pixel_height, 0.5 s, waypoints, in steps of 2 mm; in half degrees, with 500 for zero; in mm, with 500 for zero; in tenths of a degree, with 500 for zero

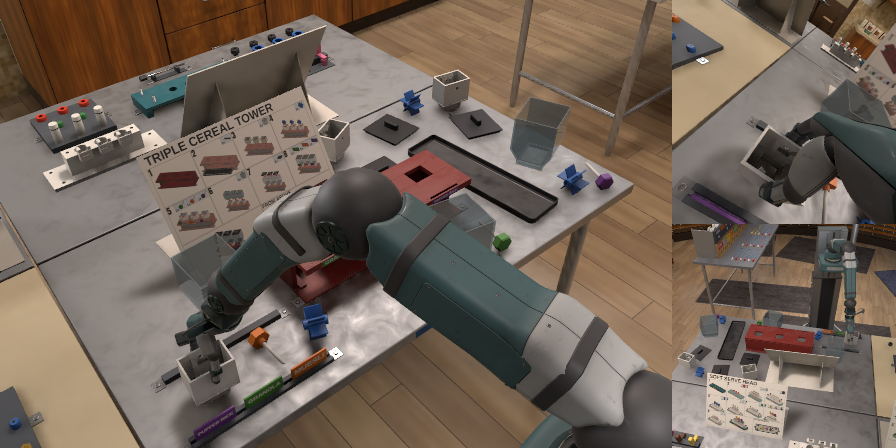R -264 932 690, -2 96 -28, -54 23 81, 57, tips 16 11 124, 21 82 126, 4 84 125. Base. Camera 1811, -3 66 75, 100 4 0

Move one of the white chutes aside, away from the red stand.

R207365438500500500486t499502500i501499500m500500500
